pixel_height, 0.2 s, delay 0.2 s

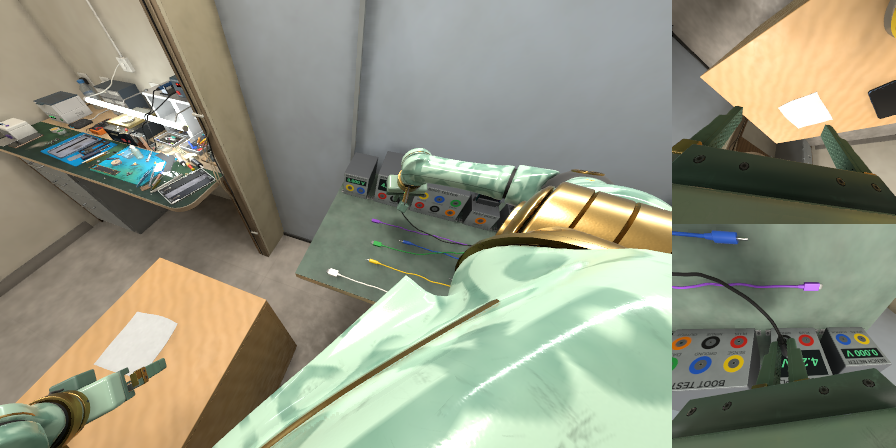R 215 542 552, 4 91 41, -100 1 8, 11. L -398 516 30, -19 91 36, -88 1 -48, 110. Base. Head -40 51. Camera 660, 0 78 63, 100 0 0

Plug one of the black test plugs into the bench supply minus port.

R391203070501528501490 L123383144 B500500500
